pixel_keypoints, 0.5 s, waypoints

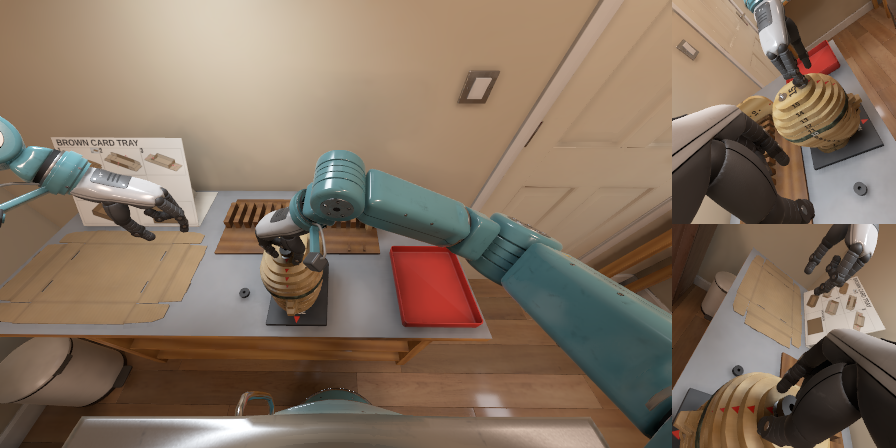R -100 64 443, 0 66 75, -94 -26 23, 17, tips 15 25 125, 15 71 126, 6 44 75. L -324 13 428, 0 66 75, -94 26 -22, 27, tips 15 -18 124, 15 -76 126, 6 -43 74. Base. Head 0 49. Camera 622, 0 -66 -75

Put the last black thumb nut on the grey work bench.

R438473552456538543442532539t500500500i500497499m500501500 L286432500319513501343504499t500500500i500499500m500500499 B500500500
